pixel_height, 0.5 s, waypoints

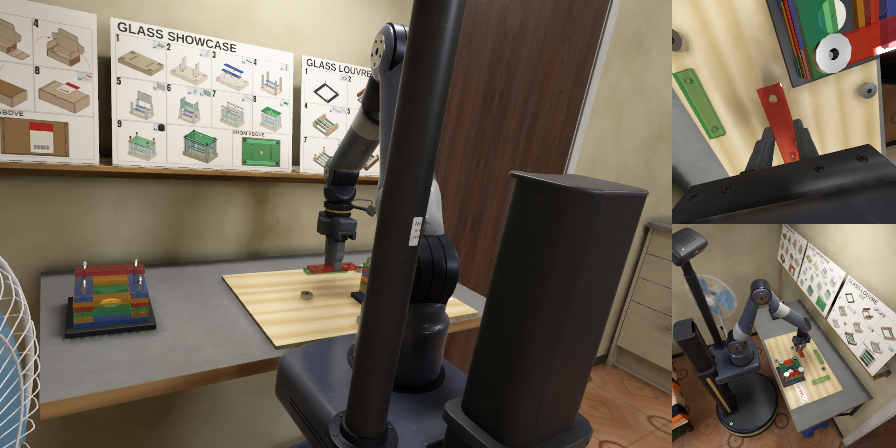R 44 376 1043, 4 100 -6, 48 -7 -87, 29. Base. Camera 463, 3 26 97, 99 -14 0

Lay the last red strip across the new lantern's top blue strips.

R262253126499501501490 B500500500
